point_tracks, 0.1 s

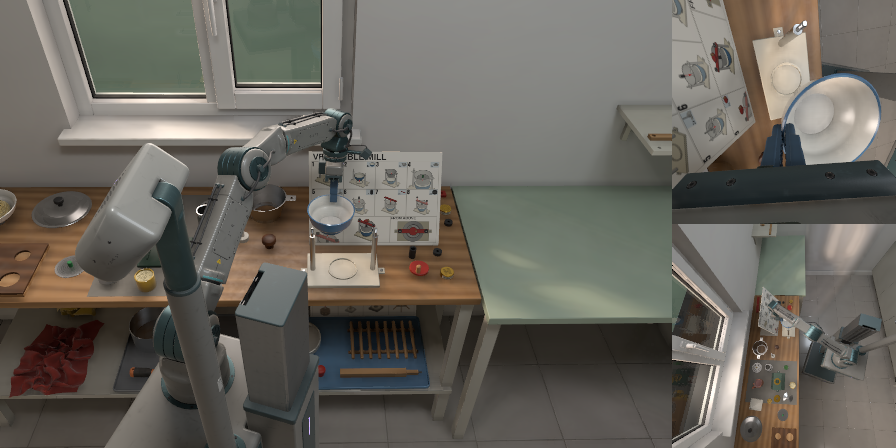R -7 -78 1631, -4 87 49, -6 49 -87, 3. Base. Camera 1272, 1 -75 -67
0: (334.2, 157.6, 1.572)
1: (332.8, 194.2, 1.641)
2: (332.3, 197.9, 1.621)
base: (0.000, 0.000, 0.000)

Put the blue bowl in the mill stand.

0: (342.9, 170.8, 1.606)
1: (341.3, 206.5, 1.673)
2: (341.3, 209.6, 1.656)
